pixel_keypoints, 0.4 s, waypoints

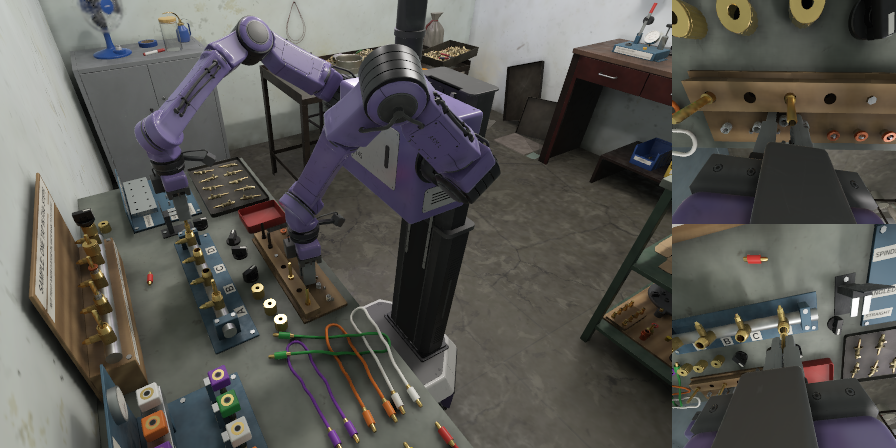R -368 -25 973, 1 79 61, -48 -53 70, 6. L -69 122 969, 2 79 61, -33 -57 75, 22. Base. Camera 1548, -1 -79 -61

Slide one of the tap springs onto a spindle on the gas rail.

R335418500349486502347480497 L467517500469570492472578509 B500500500
